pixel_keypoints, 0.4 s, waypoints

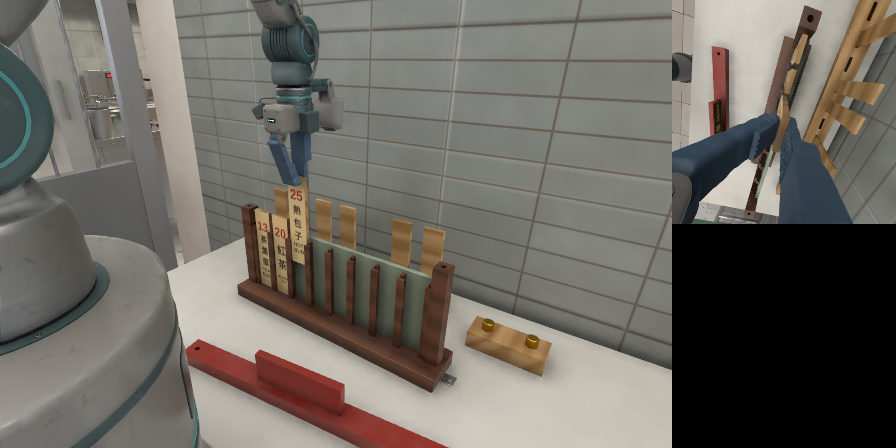R -73 -83 757, 1 91 41, 59 -33 73, 8. Base. Camera 534, 0 -92 -40

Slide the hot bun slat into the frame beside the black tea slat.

R460411548460498549467494541 B500500500
